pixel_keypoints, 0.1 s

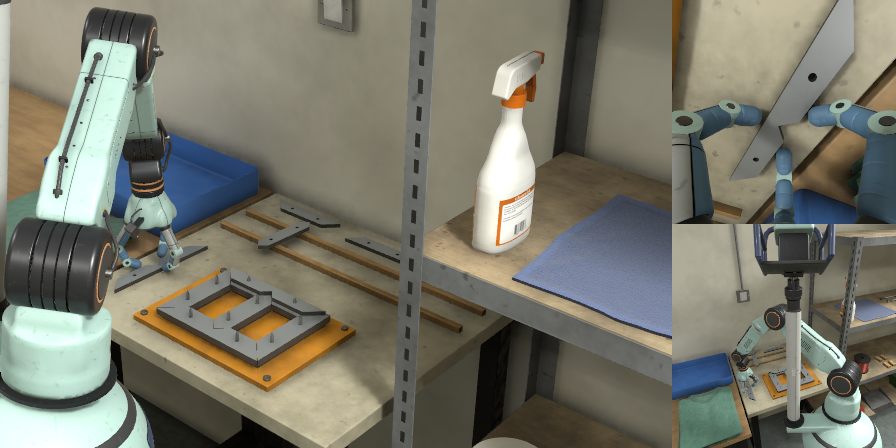R -338 75 2096, 2 90 44, -74 -28 61, 51, tips 0 -32 136, 29 17 135, -29 17 135. Base. Camera 1059, 1 -88 -47

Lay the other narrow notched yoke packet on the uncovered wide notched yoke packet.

R314472500331566501309551499t500510503i500500501m500500500 B500500500
